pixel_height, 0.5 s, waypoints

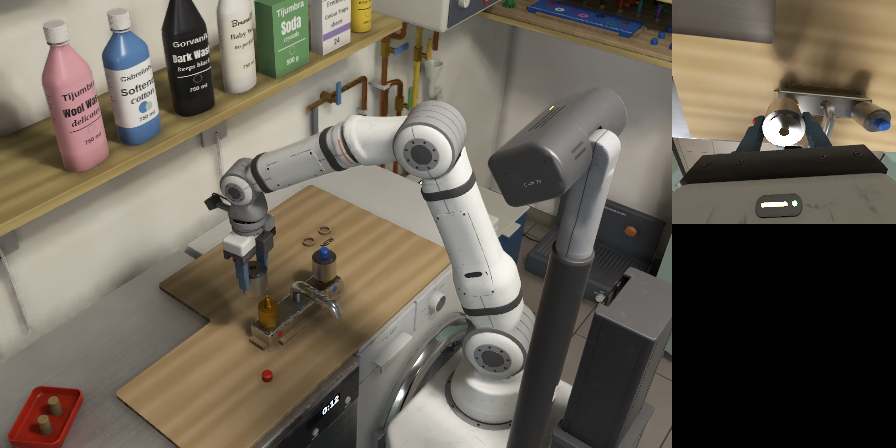R -166 962 1097, 0 100 0, 49 0 87, 53. Base. Camera 1147, 0 61 80, 100 0 0

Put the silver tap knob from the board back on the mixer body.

R265285153500490500490 B500500500
